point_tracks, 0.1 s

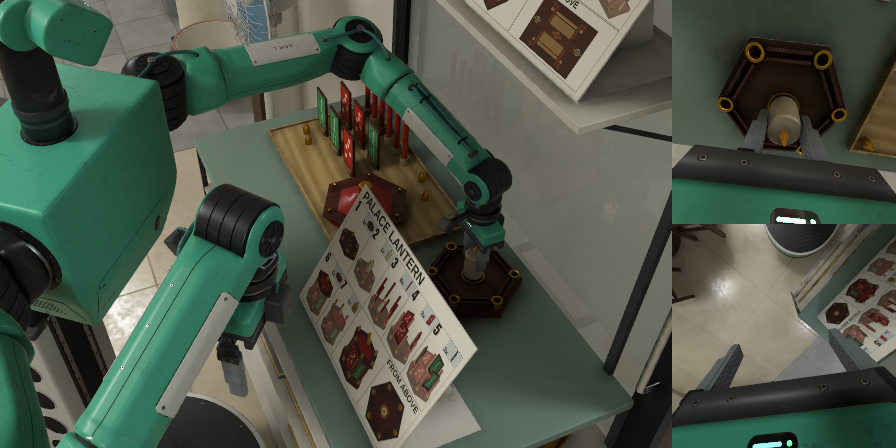R -96 150 931, 2 72 70, 31 -67 68, 110. L 283 70 1557, 2 72 70, -38 -64 67, 38. Base. Camera 2064, -2 -72 -70
0: (247.2, 280.7, 0.847)
1: (235.8, 389.2, 0.887)
2: (276.0, 306.3, 0.975)
10: (480.4, 214.8, 1.473)
11: (466.6, 247.7, 1.577)
12: (480.8, 266.9, 1.538)
base: (0.000, 0.000, 0.000)

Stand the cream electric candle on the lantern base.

0: (247.0, 280.8, 0.847)
1: (235.7, 389.3, 0.887)
2: (275.9, 306.3, 0.975)
10: (480.4, 216.6, 1.476)
11: (467.8, 251.0, 1.576)
12: (479.6, 266.9, 1.543)
